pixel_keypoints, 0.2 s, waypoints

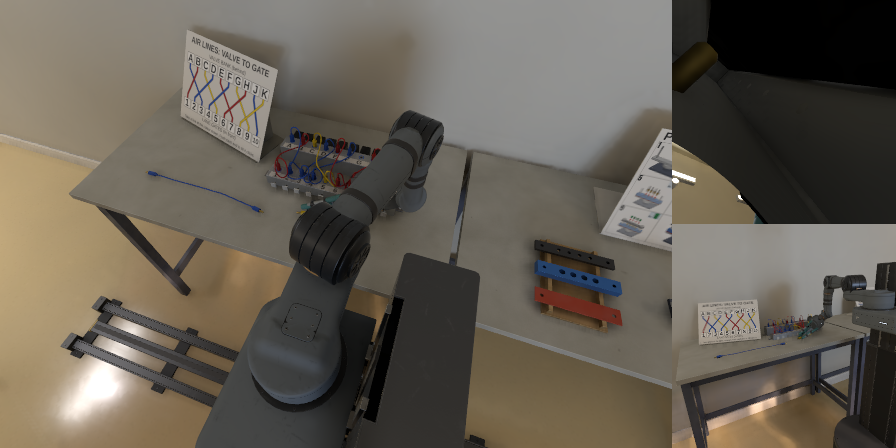R -81 -39 974, -92 12 37, 37 57 73, 26. Base. Camera 796, 0 -57 -82

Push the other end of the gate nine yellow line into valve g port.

R509471502470474506474486499 B500500500
